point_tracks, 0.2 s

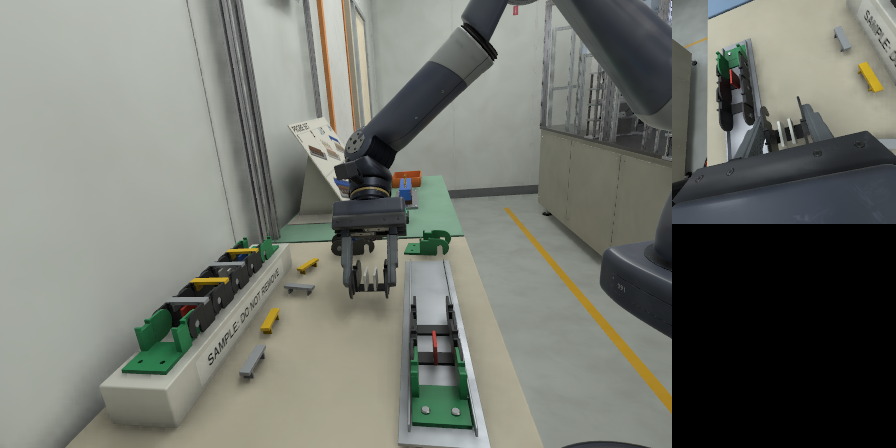R 49 79 556, -4 90 -43, -98 5 21, 54. Base. Camera 1179, -11 -95 -30
0: (368.7, 204.3, 0.607)
1: (393.9, 276.1, 0.549)
2: (343.8, 277.3, 0.564)
base: (0.000, 0.000, 0.000)

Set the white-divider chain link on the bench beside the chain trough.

0: (370.0, 216.8, 0.614)
1: (391.2, 289.3, 0.556)
2: (348.4, 289.9, 0.570)
